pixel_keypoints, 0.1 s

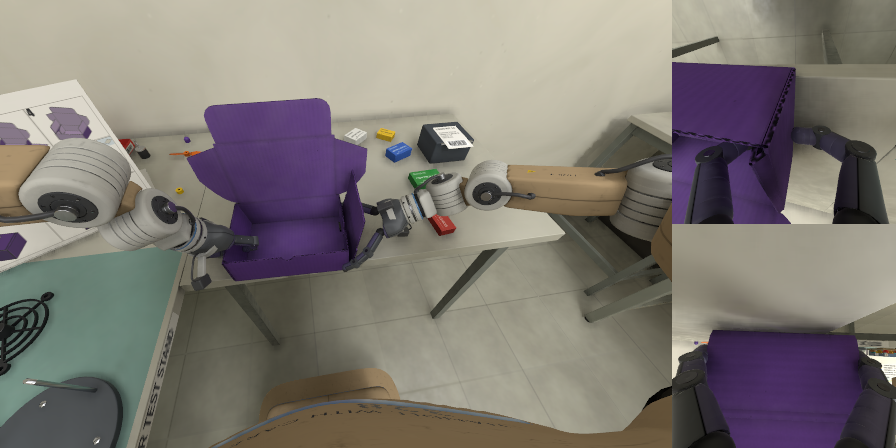R 13 26 554, -88 36 32, 8 77 -63, 126, tips 0 -86 138, 0 82 139. L -210 61 540, 18 28 94, -97 23 11, 15, tips 0 15 127, 0 -16 130. Base. Head -9 50. Camera 1274, 0 -63 -77

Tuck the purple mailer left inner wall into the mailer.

R555487501503480502509557502t500520508i500463510 L376521506401542503409540510t500492497i500517490 B500500500 E501500
